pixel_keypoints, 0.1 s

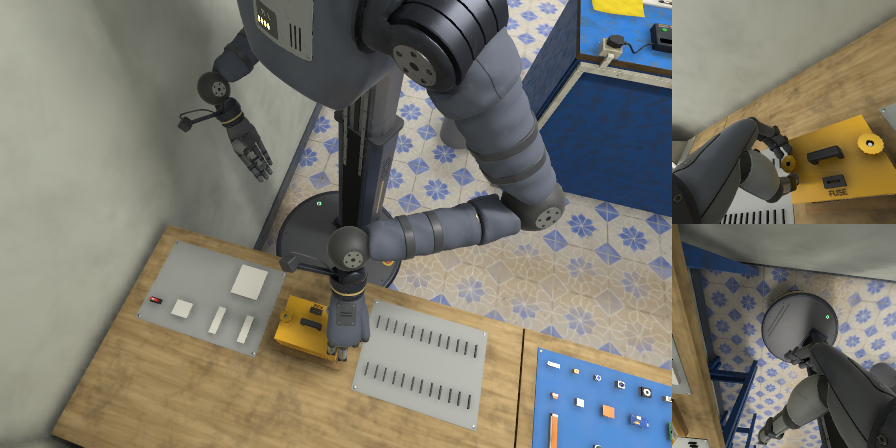R -192 -136 929, 62 79 3, -20 13 97, 96, tips 15 -12 123, 21 106 124, 4 106 125, -13 107 122, -28 104 102. L 4 219 718, 0 43 90, 3 -90 43, 29, tips 15 -24 124, 24 -68 125, 6 -68 126, -10 -40 60, -22 -40 54. Base. Camera 847, -1 -44 -90

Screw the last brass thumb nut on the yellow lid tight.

R396366500 L500644502495647498506677505t499499500i499500500m500499500r499500504l501502503 B500500500
